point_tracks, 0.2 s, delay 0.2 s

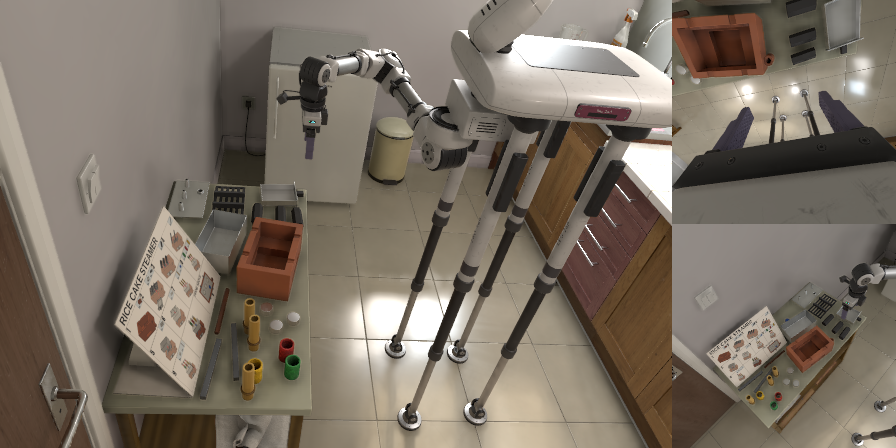R -79 -227 1495, -11 77 62, -7 -63 77, 92. Base. Camera 1113, 12 -77 -62
0: (311.1, 106.7, 1.420)
1: (308.2, 154.9, 1.451)
2: (307.2, 135.0, 1.538)
base: (0.000, 0.000, 0.000)

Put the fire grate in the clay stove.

0: (286.5, 122.5, 1.505)
1: (284.1, 167.7, 1.537)
2: (284.1, 148.1, 1.623)
